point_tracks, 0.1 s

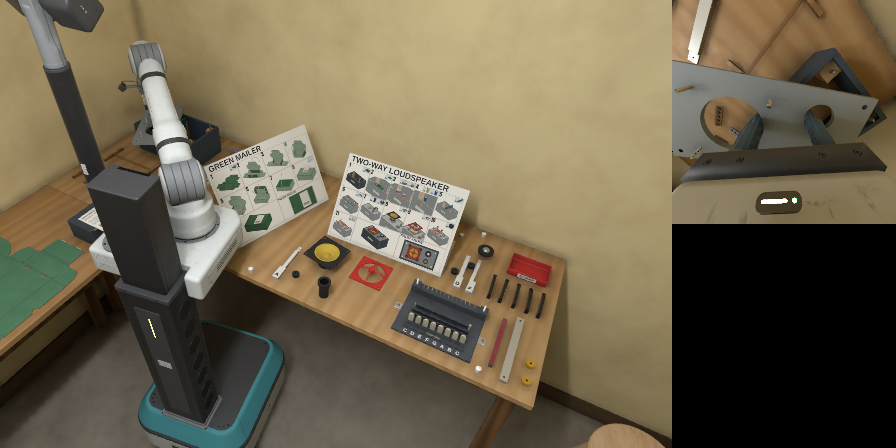R -716 -414 1919, -5 73 68, -34 -65 68, 59. Base. Camera 2012, 5 -73 -68
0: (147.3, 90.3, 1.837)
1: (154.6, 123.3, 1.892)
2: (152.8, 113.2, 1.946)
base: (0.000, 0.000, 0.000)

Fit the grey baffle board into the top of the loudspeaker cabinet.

0: (148.8, 90.1, 1.842)
1: (157.7, 122.2, 1.901)
2: (153.0, 113.9, 1.944)
